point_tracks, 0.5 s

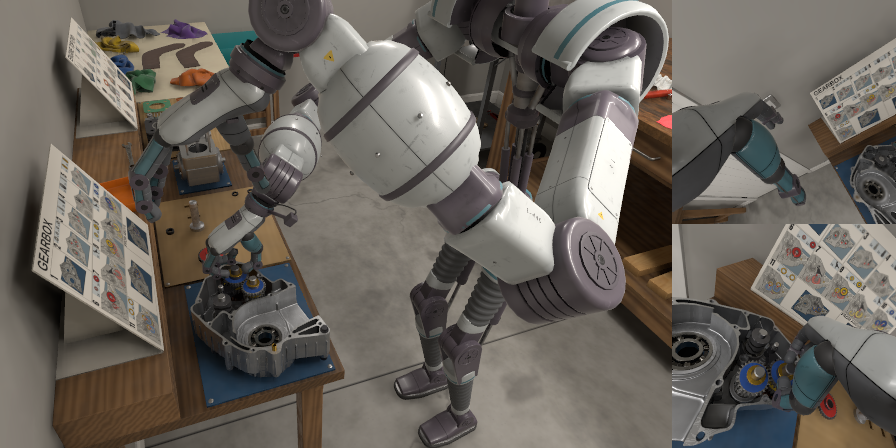R -231 114 1148, -3 79 61, -93 19 -30, 14, tips 24 32 133, 26 79 134, 8 54 91. L -167 -43 660, -3 79 62, 94 -20 29, 119, tips 22 14 152, 30 -130 154, 6 -130 154. Base. Camera 895, 3 -79 -61
0: (228.6, 232.1, 1.075)
1: (241.2, 271.5, 1.153)
2: (226.3, 274.8, 1.143)
3: (0.024, 0.032, 0.133)
4: (0.026, 0.079, 0.134)
5: (0.008, 0.054, 0.091)
10: (193.7, 105.3, 0.586)
11: (259.3, 181.4, 0.680)
12: (152.0, 200.2, 0.640)
13: (0.022, 0.014, 0.152)
14: (0.030, -0.130, 0.154)
15: (0.006, -0.130, 0.154)
base: (0.000, 0.000, 0.000)

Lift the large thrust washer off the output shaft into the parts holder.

0: (228.7, 232.1, 1.075)
1: (240.2, 271.7, 1.153)
2: (227.5, 274.6, 1.144)
3: (0.024, 0.035, 0.133)
4: (0.027, 0.075, 0.134)
5: (0.008, 0.054, 0.088)
10: (193.9, 104.7, 0.586)
11: (259.4, 181.0, 0.680)
12: (152.0, 199.7, 0.640)
